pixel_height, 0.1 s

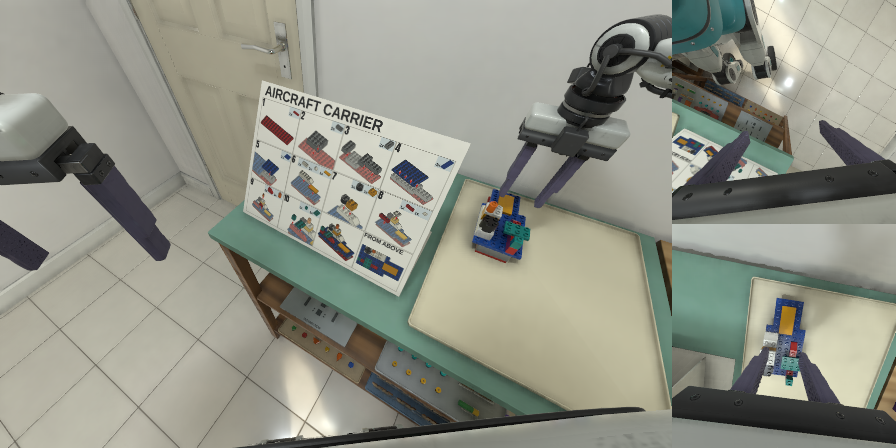R 376 375 389, 0 100 -1, 88 0 -48, 55. L -274 252 169, 0 100 0, -100 0 -9, 128. Base. Camera 496, 0 77 64, 100 0 0

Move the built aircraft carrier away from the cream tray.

R517198108501500500500 L094250244 B500500500
